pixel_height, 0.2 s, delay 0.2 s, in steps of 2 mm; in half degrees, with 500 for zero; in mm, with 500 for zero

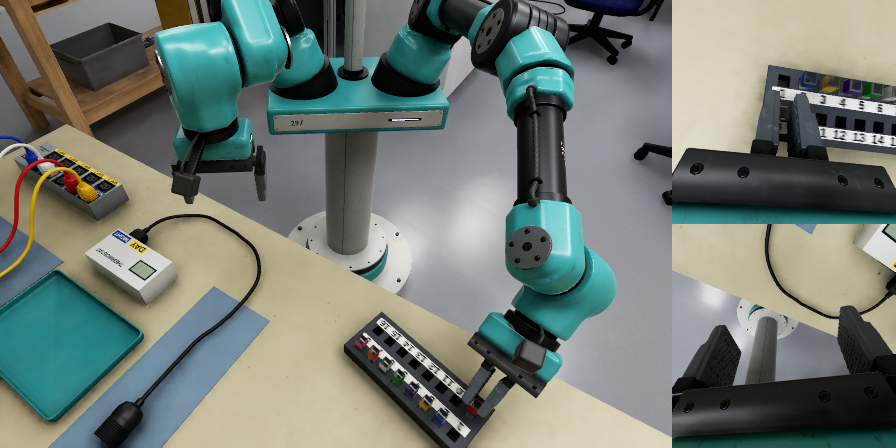R -159 419 466, 0 100 0, -100 0 -7, 94. L 188 544 207, -53 66 -52, -69 2 73, 12. Camera 1412, 1 73 69, 100 -1 0

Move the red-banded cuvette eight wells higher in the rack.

L477402429503500499515
